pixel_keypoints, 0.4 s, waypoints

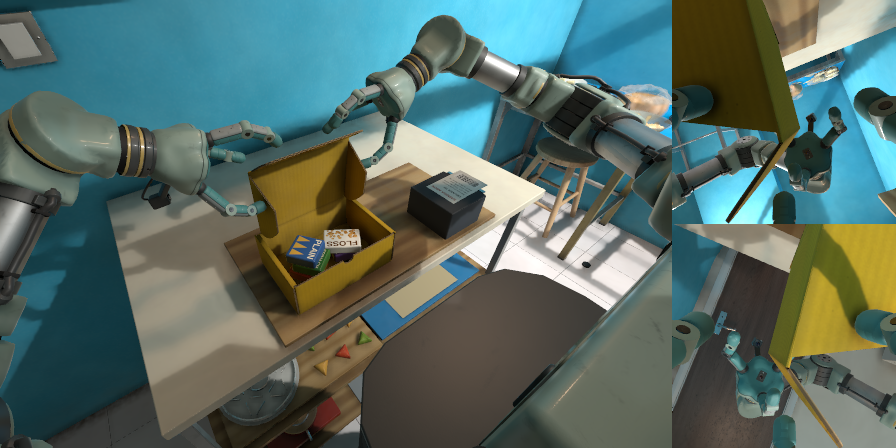R 13 -155 564, -74 68 3, 45 52 -73, 100, tips 0 -58 146, 51 29 146, -50 29 147. L -127 -87 495, 69 -1 72, -66 -42 62, 100, tips 0 58 146, 51 -29 146, -50 -29 147. Base. Camera 503, -3 -74 -67

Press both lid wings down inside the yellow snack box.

R557303480492358484524396501t500500500i497501501m500500500 L345398487406399490444443505t500500500i497500500m500500500 B500500500
